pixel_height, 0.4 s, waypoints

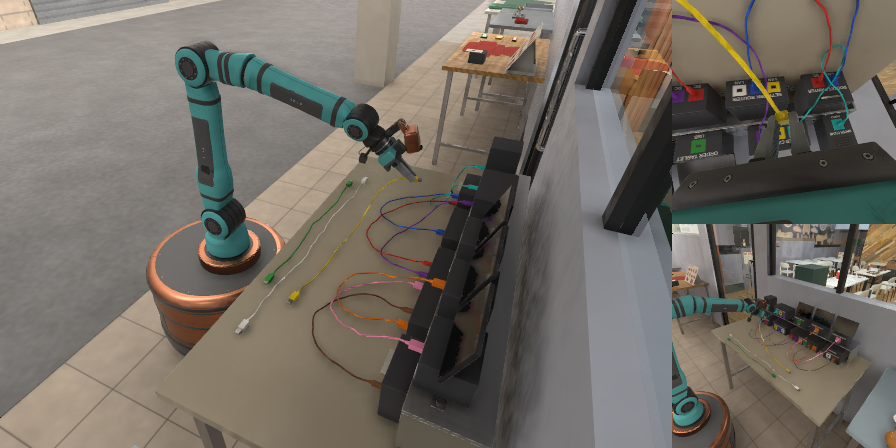R 237 602 1061, 71 69 -14, 20 0 98, 15. Camera 783, 1 60 80, 100 -1 0

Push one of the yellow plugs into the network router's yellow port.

R432199110500526499485
